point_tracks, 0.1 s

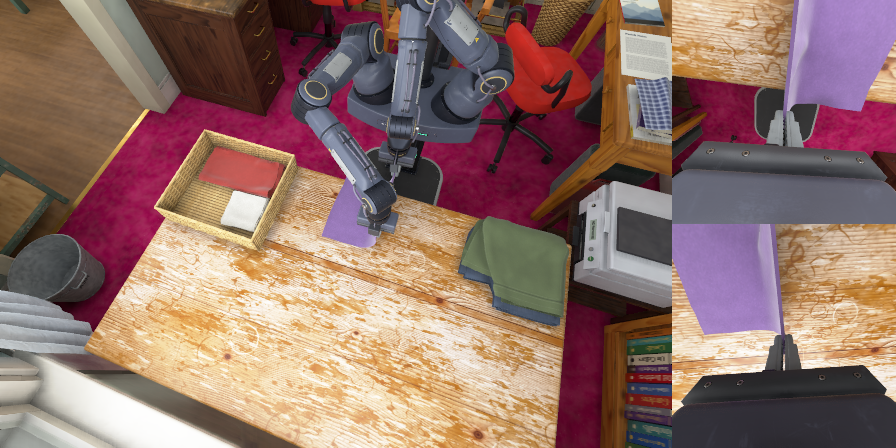R 127 27 1032, 8 42 90, 95 25 -20, 3. L 202 -177 1120, 9 43 90, -94 -25 21, 3. Base. Camera 1837, -4 -41 -91
0: (376.8, 214.5, 0.924)
1: (372.0, 230.7, 1.034)
2: (379.0, 232.6, 1.029)
10: (397.1, 148.7, 1.012)
11: (391.0, 170.2, 1.122)
12: (397.6, 171.7, 1.117)
base: (0.000, 0.000, 0.000)

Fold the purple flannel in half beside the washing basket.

0: (376.5, 214.7, 0.924)
1: (372.6, 231.2, 1.034)
2: (378.8, 232.8, 1.030)
10: (397.1, 148.9, 1.014)
11: (391.7, 170.5, 1.124)
12: (397.5, 171.7, 1.119)
